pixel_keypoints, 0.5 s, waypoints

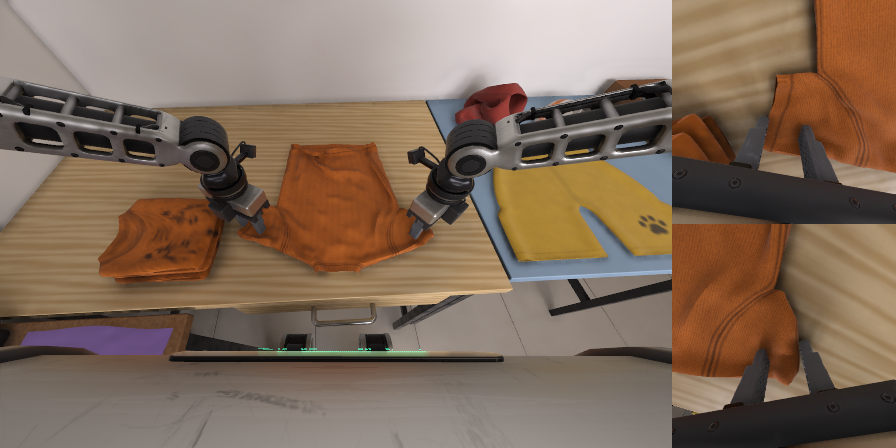R 187 6 489, 0 53 85, 76 -55 34, 36. L -185 0 493, 0 53 85, 89 38 -24, 36. Base. Head 0 58. Camera 1233, 0 -53 -85

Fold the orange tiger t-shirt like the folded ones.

R614460483582523486598500487 L390456484424516487403500487 B499500500 E500499
